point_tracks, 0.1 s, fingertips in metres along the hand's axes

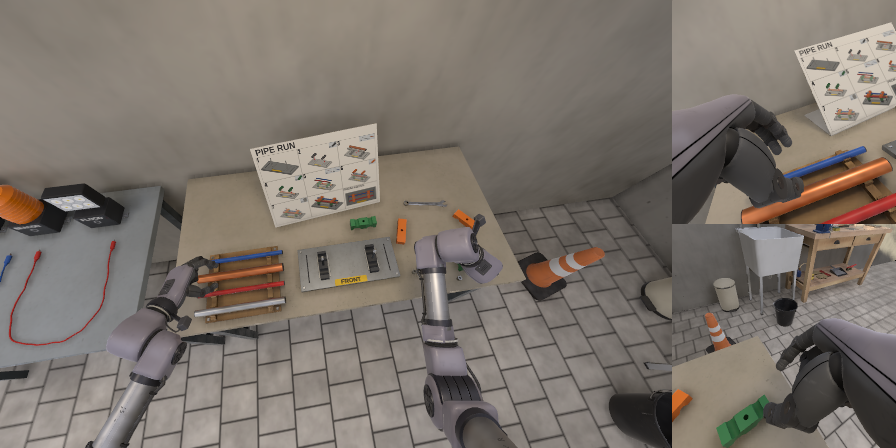R 414 99 737, 25 0 97, 77 61 -20, 26, tips 15 18 124, 23 75 126, 5 44 74, -11 41 66, -27 38 59. L -348 146 713, 35 8 93, 17 97 -15, 38, tips 15 -20 124, 23 -74 125, 5 -73 125, -11 -40 66, -27 -37 60. Base. Head 0 63. Camera 854, 0 -46 -89
0: (491.5, 263.4, 0.620)
1: (470.1, 252.2, 0.741)
2: (483.9, 262.2, 0.732)
3 thumb: (0.015, 0.018, 0.124)
4 index: (0.023, 0.075, 0.126)
5 middle: (0.005, 0.044, 0.074)
6 ring: (-0.011, 0.041, 0.066)
7 little: (-0.027, 0.038, 0.059)
10: (170.9, 280.6, 0.601)
11: (212.7, 285.3, 0.708)
12: (210.6, 264.6, 0.717)
13 thumb: (0.015, -0.020, 0.124)
14 index: (0.023, -0.074, 0.125)
15 middle: (0.005, -0.073, 0.125)
16 ring: (-0.011, -0.040, 0.066)
17 little: (-0.027, -0.037, 0.060)
base: (0.000, 0.000, 0.000)
head: (-0.001, 1.099)

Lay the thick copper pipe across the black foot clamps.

0: (490.7, 263.8, 0.621)
1: (469.5, 252.7, 0.741)
2: (483.3, 262.6, 0.732)
5 middle: (0.005, 0.044, 0.073)
6 ring: (-0.012, 0.041, 0.065)
10: (170.0, 281.2, 0.600)
11: (211.9, 285.8, 0.708)
12: (209.9, 265.0, 0.716)
15 middle: (0.005, -0.074, 0.125)
base: (0.005, -0.004, -0.022)
